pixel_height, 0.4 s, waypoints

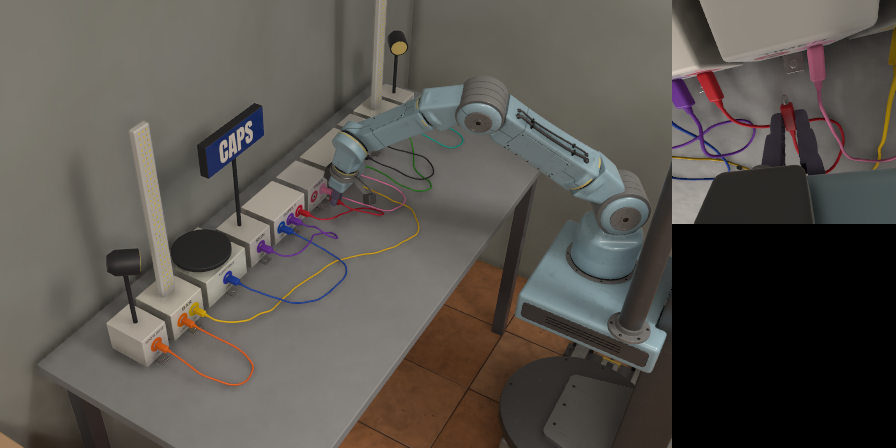R 10 1229 1575, -21 97 13, 53 0 85, 12. Base. Camera 1286, 1 64 77, 100 -1 0

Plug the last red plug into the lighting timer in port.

R325200049500500500488 B500500500
